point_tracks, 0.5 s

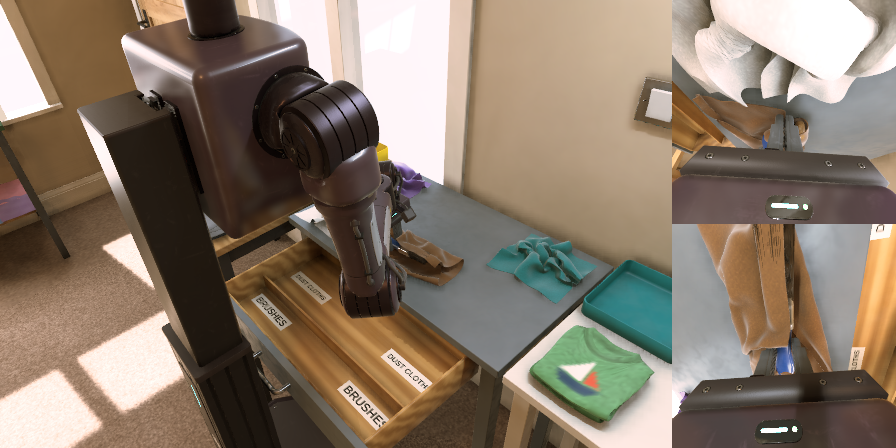R 145 46 1224, 22 73 65, -76 55 -35, 22. L 104 9 1311, 41 90 15, 79 -43 44, 2. Base. Camera 1613, -10 -80 -59
0: (385.3, 205.3, 1.146)
1: (398.6, 236.6, 1.231)
2: (386.6, 245.9, 1.216)
10: (355.4, 185.7, 1.293)
11: (376.5, 224.5, 1.316)
12: (370.4, 228.0, 1.307)
base: (0.000, 0.000, 0.000)

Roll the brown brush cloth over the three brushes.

0: (378.7, 205.9, 1.143)
1: (394.7, 234.7, 1.230)
2: (384.5, 243.9, 1.219)
10: (355.3, 185.2, 1.295)
11: (376.6, 223.6, 1.321)
12: (370.3, 227.4, 1.310)
